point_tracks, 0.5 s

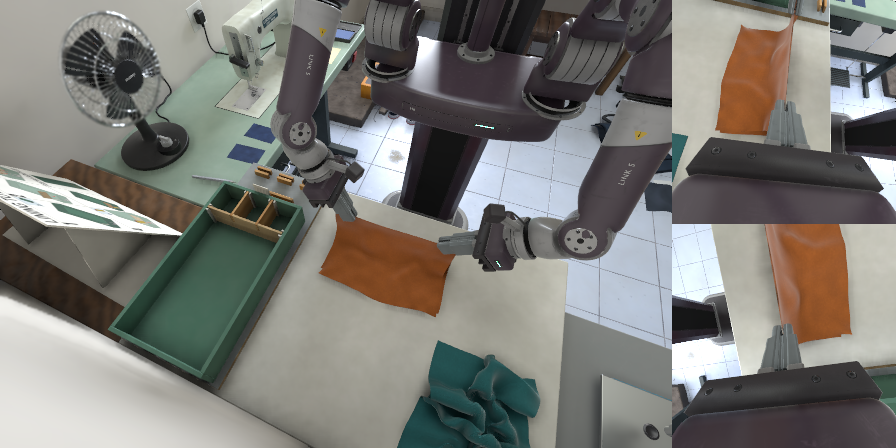R 26 -21 697, 44 62 65, -39 78 -49, 3. L 216 41 644, -65 13 75, 41 -77 49, 3. Base. Camera 657, -4 -54 -84
0: (321.0, 171.6, 0.619)
1: (349.4, 208.8, 0.702)
2: (345.3, 217.0, 0.691)
10: (510.0, 238.7, 0.554)
11: (447.1, 239.7, 0.650)
12: (444.2, 249.0, 0.639)
base: (0.000, 0.000, 0.000)

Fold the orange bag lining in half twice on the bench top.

0: (332.6, 170.3, 0.684)
1: (357.3, 203.8, 0.769)
2: (353.3, 212.3, 0.756)
10: (503.6, 230.7, 0.620)
11: (447.7, 231.9, 0.716)
12: (444.7, 241.3, 0.704)
